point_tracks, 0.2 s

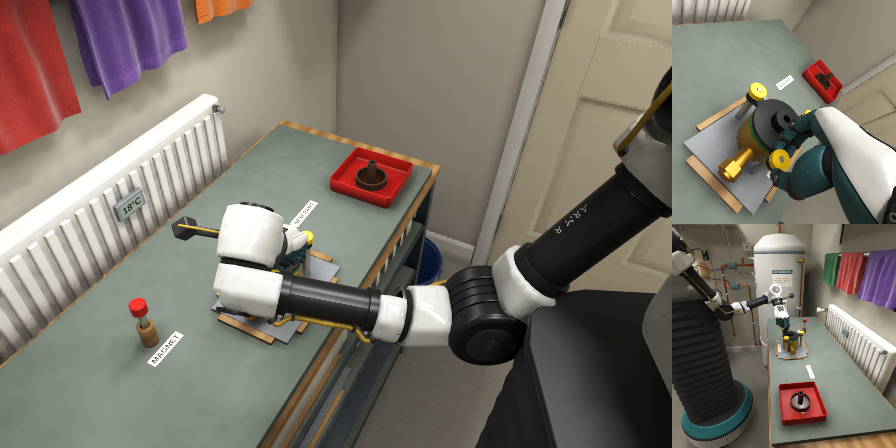R -103 86 839, -2 74 68, 20 -66 72, 19, tips 13 30 124, 23 64 125, 6 64 125, -10 42 56, -22 42 51. Base. Camera 756, 2 -74 -67
0: (267.2, 221.1, 0.758)
1: (269.0, 283.8, 0.825)
2: (275.8, 266.3, 0.853)
3: (0.013, 0.030, 0.124)
4: (0.023, 0.064, 0.125)
5: (0.006, 0.064, 0.125)
6: (-0.010, 0.042, 0.056)
7: (-0.022, 0.042, 0.051)
base: (0.000, 0.000, 0.000)

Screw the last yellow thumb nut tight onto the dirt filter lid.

0: (266.4, 220.6, 0.758)
1: (268.7, 279.9, 0.831)
2: (274.7, 269.2, 0.848)
3: (0.018, 0.048, 0.118)
4: (0.022, 0.055, 0.122)
5: (0.006, 0.055, 0.122)
7: (-0.021, 0.041, 0.051)
